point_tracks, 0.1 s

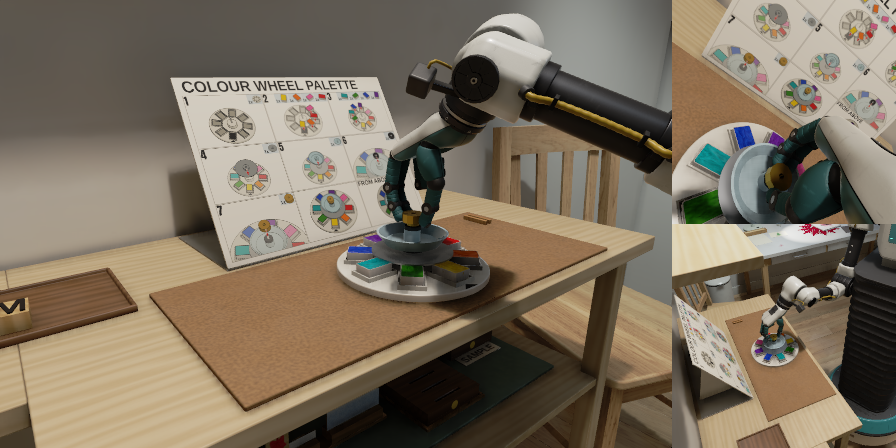R 105 -14 623, 0 96 28, -58 -23 78, 22, tips 15 28 124, 24 66 125, 6 65 125, -10 42 56, -22 42 51. Base. Camera 256, -1 -96 -29
0: (417.8, 120.7, 0.589)
1: (425.1, 216.2, 0.607)
2: (402.7, 209.5, 0.640)
3: (0.015, 0.028, 0.124)
4: (0.024, 0.066, 0.125)
5: (0.006, 0.065, 0.125)
6: (-0.010, 0.042, 0.056)
7: (-0.022, 0.042, 0.051)
base: (0.000, 0.000, 0.000)

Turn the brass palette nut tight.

0: (416.9, 120.3, 0.589)
1: (416.6, 215.0, 0.611)
2: (410.3, 209.7, 0.637)
3: (0.017, 0.042, 0.121)
4: (0.023, 0.059, 0.123)
5: (0.006, 0.059, 0.122)
6: (-0.010, 0.043, 0.056)
7: (-0.021, 0.042, 0.051)
